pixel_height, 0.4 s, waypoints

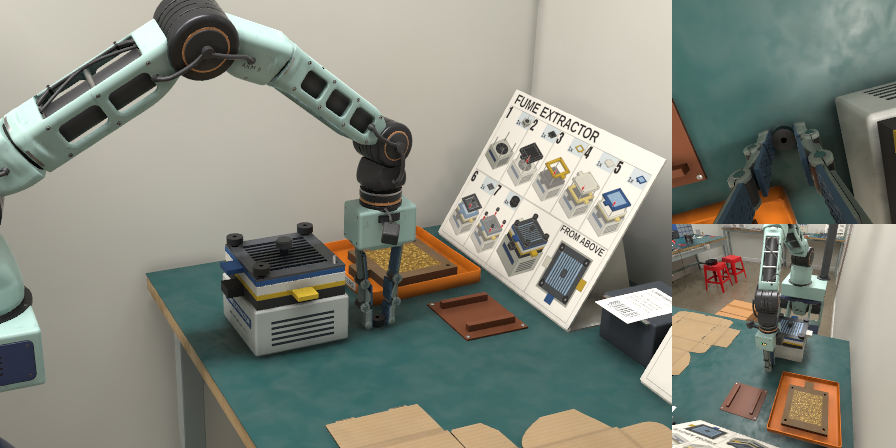R 72 781 1530, 0 100 0, -91 0 -40, 25. Base. Camera 806, 0 38 92, 100 -1 0

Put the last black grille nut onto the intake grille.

R376309027500501500491 B499499500
